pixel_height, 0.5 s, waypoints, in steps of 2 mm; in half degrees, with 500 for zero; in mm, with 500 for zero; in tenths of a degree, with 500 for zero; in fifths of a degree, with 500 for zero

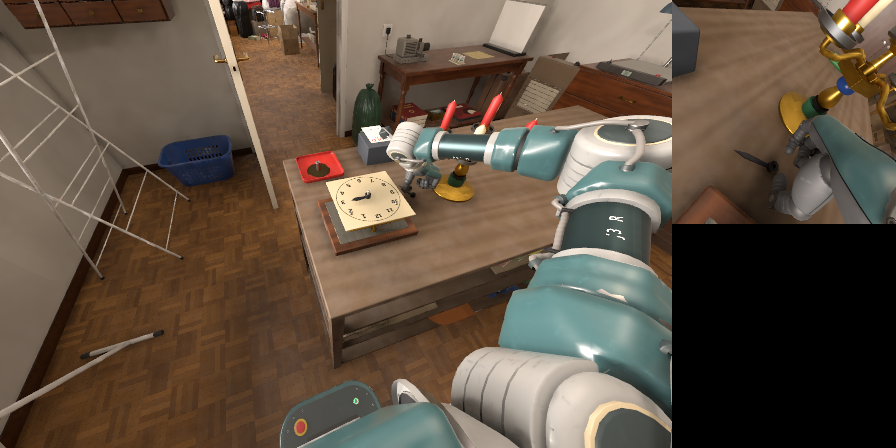R 246 473 533, 0 100 1, 89 0 45, 15, tips 18 25 107, 17 68 108, 6 43 74, -10 40 66, -22 39 59. Base. Head -20 50. Camera 1355, 0 77 64, 100 0 0

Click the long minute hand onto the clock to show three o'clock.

R413193430499487500501t500499500i500501501m500500500r500500500l501501499 B500500500
